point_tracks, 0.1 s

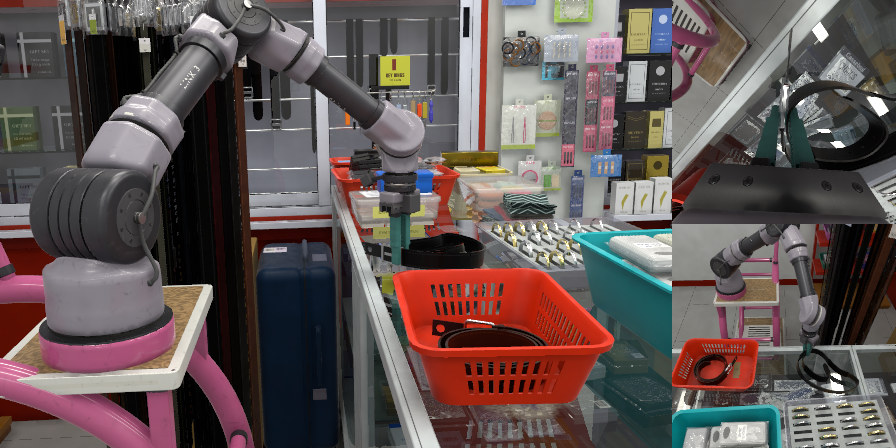R 130 68 1384, 2 98 21, 73 -16 67, 13. Camera 419, -2 -98 -22
0: (399.0, 198.1, 1.359)
1: (393.8, 257.9, 1.373)
2: (404.5, 254.8, 1.395)

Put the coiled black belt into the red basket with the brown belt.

0: (400.9, 180.8, 1.340)
1: (396.3, 241.5, 1.355)
2: (405.9, 238.9, 1.375)
